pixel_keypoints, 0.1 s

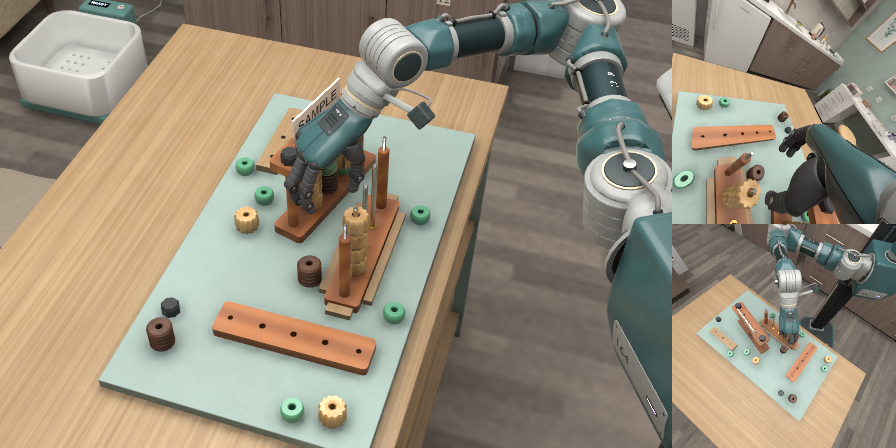R -9 -44 1237, 0 69 72, -87 35 -34, 58, tips 15 10 125, 24 83 125, 7 83 125, -10 40 66, -21 39 59. Base. Camera 1064, 0 -69 -72

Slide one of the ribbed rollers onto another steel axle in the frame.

R480367506501446507461479503t500500500i500500500m500500500l500500500 B500500500
